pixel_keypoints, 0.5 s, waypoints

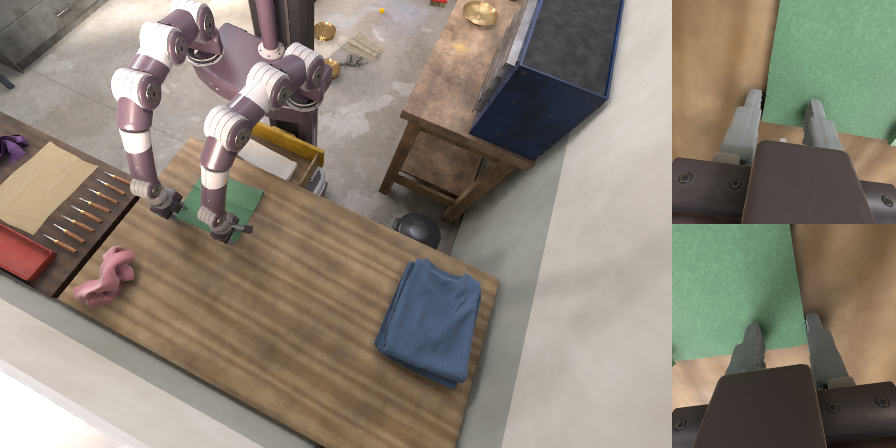R -578 -40 1120, -5 31 95, -39 87 -31, 40. L -375 43 1103, -5 32 95, 36 -88 32, 41. Base. Camera 1884, 7 -36 -93

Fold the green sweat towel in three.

R328463503348472503339493503 L387501505400506504393528504 B500500500
